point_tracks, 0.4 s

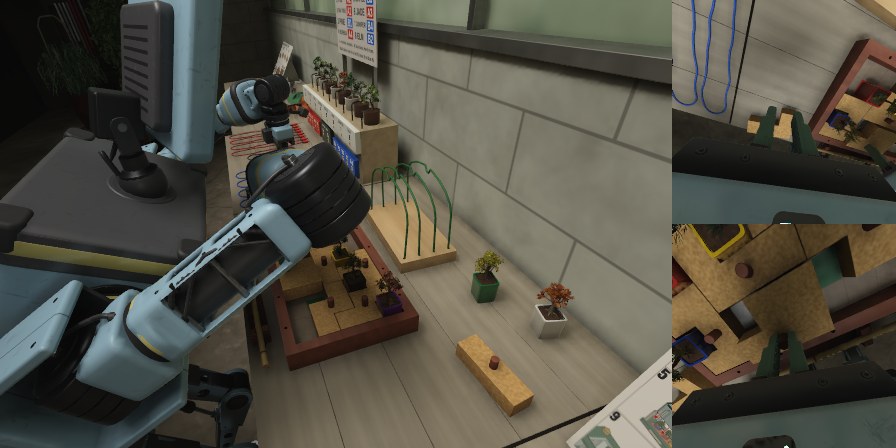R -118 93 810, 8 82 56, 4 56 -83, 13. L -147 -171 1008, 9 83 55, 42 47 -78, 23. Base. Camera 601, -8 -83 -56
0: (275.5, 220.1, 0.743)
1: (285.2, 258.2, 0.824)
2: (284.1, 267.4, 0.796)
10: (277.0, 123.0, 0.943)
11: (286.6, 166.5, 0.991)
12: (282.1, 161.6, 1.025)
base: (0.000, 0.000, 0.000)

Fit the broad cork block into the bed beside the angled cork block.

0: (276.2, 223.9, 0.748)
1: (285.6, 263.1, 0.824)
2: (284.9, 268.7, 0.807)
10: (277.0, 123.0, 0.942)
11: (286.6, 166.5, 0.991)
12: (282.1, 161.6, 1.025)
